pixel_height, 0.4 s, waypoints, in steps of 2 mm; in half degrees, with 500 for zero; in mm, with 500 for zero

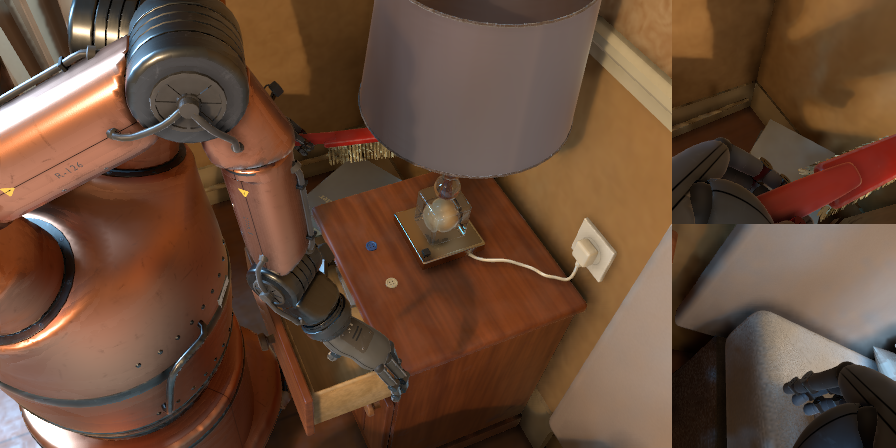R 45 818 417, 0 100 0, 92 0 -40, 81, tips 13 -10 103, 18 89 104, 3 90 105, -11 90 102. L -50 970 1009, 81 50 -31, -1 -51 -86, 4, tips 13 -28 103, 15 -51 105, 4 -39 103, -10 -42 102. Camera 1550, 0 77 63, 100 0 0

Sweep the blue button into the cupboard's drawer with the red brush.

R366367366 L308132310500537499496t499488496i501515494m500501499
